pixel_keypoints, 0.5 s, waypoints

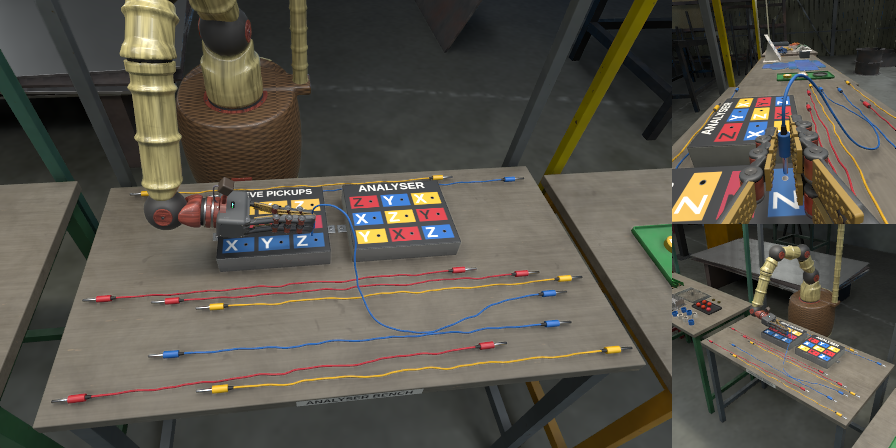R -66 -12 921, 97 6 22, 10 75 -65, 13. Base. Camera 809, 3 -66 -75

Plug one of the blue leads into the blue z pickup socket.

R415489510472490506472500515 B500500500
